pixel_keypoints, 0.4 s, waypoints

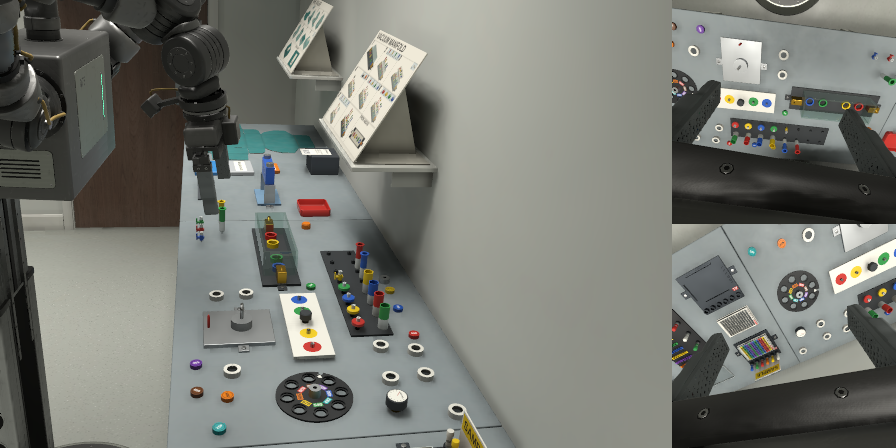R -185 -56 1020, 5 86 50, 1 -50 86, 110. L -320 -278 1388, -7 92 39, -8 -39 92, 110. Base. Camera 808, 7 -92 -39

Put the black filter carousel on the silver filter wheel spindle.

R359399433383537464403447448 L348217500
